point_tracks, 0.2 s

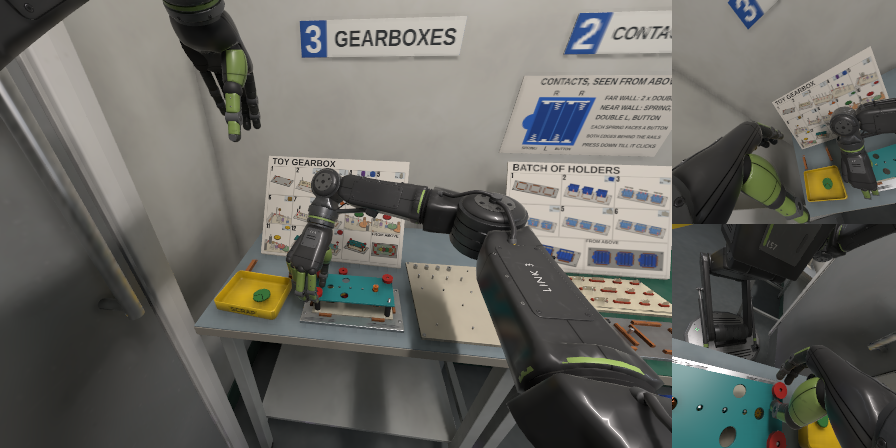R -41 141 524, 2 87 49, -43 45 -78, 29, tips 15 25 124, 24 69 125, 6 70 125, -10 40 66, -21 39 60. L -140 -150 372, 1 87 49, 10 49 -87, 96, tips 15 12 123, 21 -106 124, 4 -106 125, -13 -107 121, -28 -104 102. Base. Camera 445, 0 -87 -50
0: (312.7, 241.8, 0.465)
1: (321.6, 280.8, 0.543)
2: (310.3, 295.9, 0.504)
3: (0.015, 0.025, 0.124)
4: (0.024, 0.069, 0.125)
5: (0.006, 0.070, 0.125)
6: (-0.010, 0.040, 0.066)
7: (-0.021, 0.039, 0.060)
10: (226.2, 26.4, 0.313)
11: (233.9, 131.5, 0.321)
12: (251.7, 121.1, 0.422)
13: (0.015, 0.012, 0.123)
14: (0.021, -0.106, 0.124)
15: (0.004, -0.106, 0.125)
16: (-0.013, -0.107, 0.121)
17: (-0.028, -0.104, 0.102)
base: (0.000, 0.000, 0.000)

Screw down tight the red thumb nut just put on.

0: (312.2, 241.6, 0.466)
1: (317.0, 279.8, 0.546)
2: (315.8, 296.2, 0.503)
4: (0.024, 0.068, 0.125)
5: (0.006, 0.069, 0.125)
10: (226.5, 26.2, 0.313)
11: (234.1, 131.5, 0.321)
12: (251.9, 121.0, 0.422)
16: (-0.013, -0.106, 0.121)
17: (-0.028, -0.103, 0.103)
